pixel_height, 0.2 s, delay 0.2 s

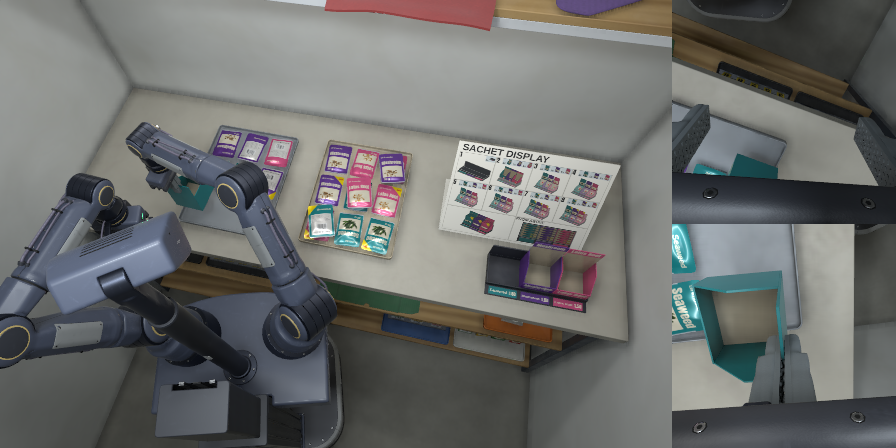R -516 1104 686, 0 100 0, -28 0 -96, 1. L -545 1002 479, 0 100 0, -100 0 -6, 110. Base. Camera 1305, -5 89 45, 100 5 0

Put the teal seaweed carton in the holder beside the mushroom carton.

R206181235496539509499 L138237303500500500500 B500500500
